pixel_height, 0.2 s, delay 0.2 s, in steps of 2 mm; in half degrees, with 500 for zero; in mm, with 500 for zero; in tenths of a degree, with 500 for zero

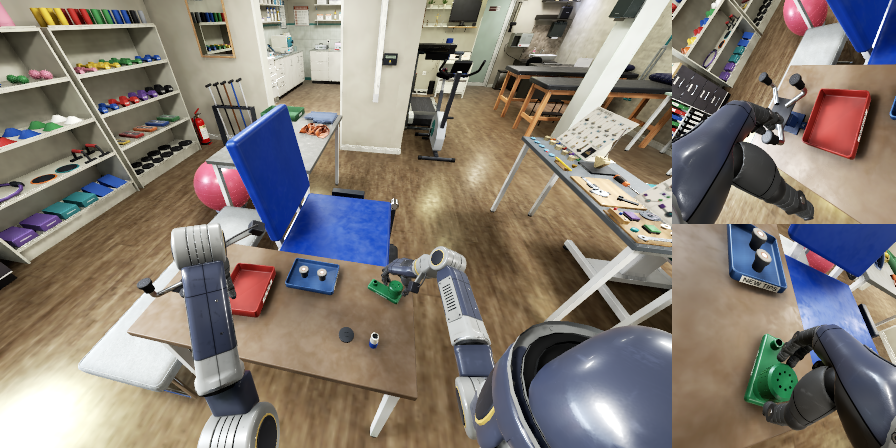R 200 688 483, 1 100 0, -70 1 71, 52, tips 15 13 124, 24 80 125, 6 80 126, -10 41 66, -22 39 60. L -274 479 362, 0 100 0, 64 0 -76, 96, tips 15 12 123, 21 -106 124, 4 -106 125, -13 -107 122, -28 -104 102. Base. Camera 1557, 0 65 76, 100 0 0

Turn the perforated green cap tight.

R395285434499399501501t500500500i500500500m500500500r500500499l500500500 L222277539 B500500500
